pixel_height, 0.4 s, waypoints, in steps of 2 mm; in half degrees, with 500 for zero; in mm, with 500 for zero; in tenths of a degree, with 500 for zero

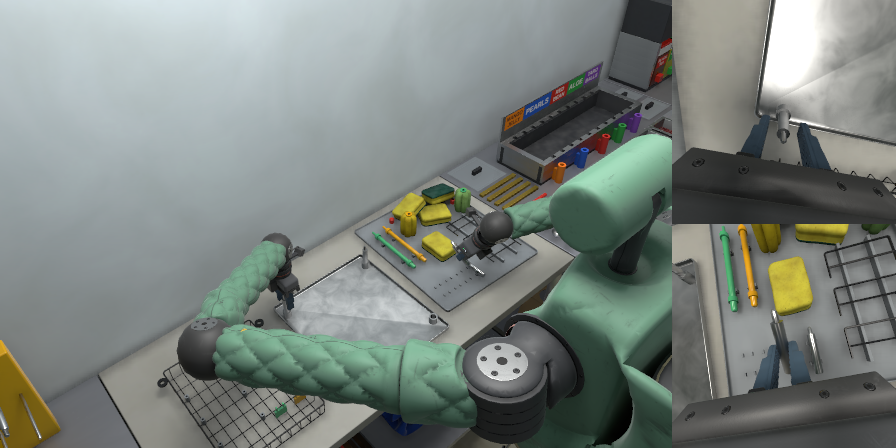R 304 1277 1296, -30 87 40, 81 1 59, 15. L -229 1301 1163, 0 100 0, 62 0 -78, 39. Base. Camera 2171, -4 66 75, 100 6 0

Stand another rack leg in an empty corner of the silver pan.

R450242467554498540485 L284300435500500500501 B500500500
